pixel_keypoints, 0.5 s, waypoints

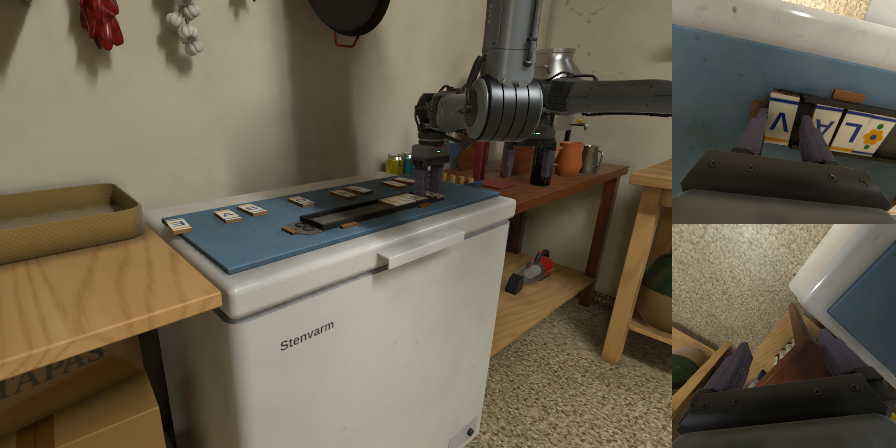R 527 -144 1093, 0 95 31, -100 -1 2, 94. L 238 -83 1024, 0 95 31, -78 20 -60, 45. Base. Camera 271, 0 -95 -31

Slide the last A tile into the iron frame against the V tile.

R695355500 L582383474572457477587452473 B500500500
